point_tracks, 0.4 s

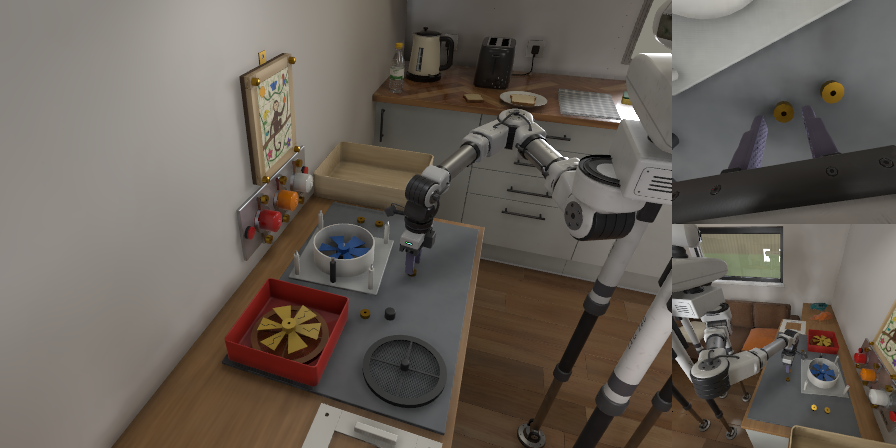R 203 106 1168, 0 82 58, 48 -50 72, 41. Base. Camera 798, 0 -82 -57
0: (416.7, 226.0, 1.099)
1: (407.7, 269.6, 1.147)
2: (415.9, 256.5, 1.190)
base: (0.000, 0.000, 0.000)

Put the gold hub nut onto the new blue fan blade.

0: (415.1, 234.1, 1.115)
1: (406.3, 276.8, 1.162)
2: (414.5, 263.7, 1.206)
